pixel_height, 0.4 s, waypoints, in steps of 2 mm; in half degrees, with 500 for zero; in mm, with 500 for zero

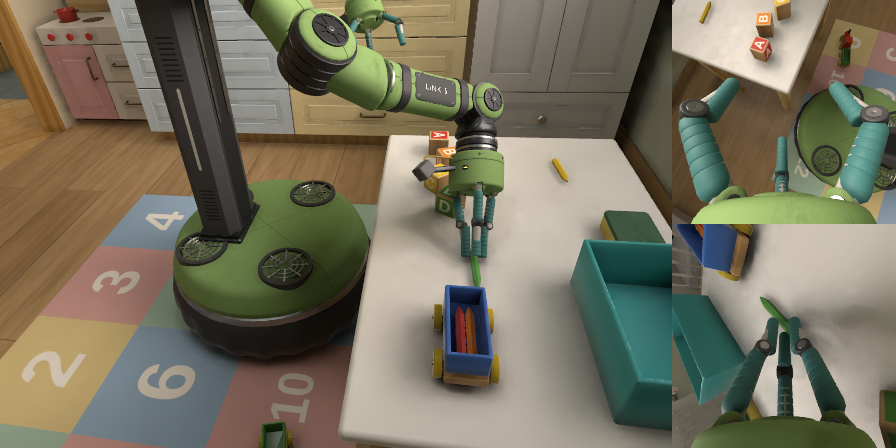R 181 478 541, -10 69 -71, -81 36 47, 15. L 75 343 1041, 22 64 -73, -82 -28 -50, 102. Camera 1016, -4 61 79, 100 6 0

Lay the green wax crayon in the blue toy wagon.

R474246273500500500496 L379057337
